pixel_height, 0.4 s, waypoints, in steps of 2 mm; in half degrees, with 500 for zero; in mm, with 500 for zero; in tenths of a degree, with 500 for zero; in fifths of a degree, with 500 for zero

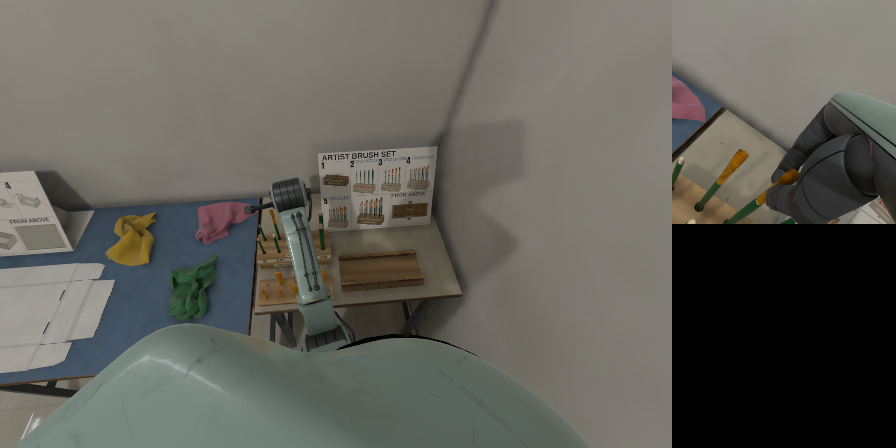R -147 688 542, -5 100 6, -12 -6 99, 0, tips 20 46 148, 22 66 150, 8 54 79, -13 50 70. Base. Head 40 54. Camera 1677, 0 81 58, 100 0 0

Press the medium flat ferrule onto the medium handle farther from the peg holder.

R287211492500501500500t502506498i501495498m500500500r500500500 B500500499 E499500
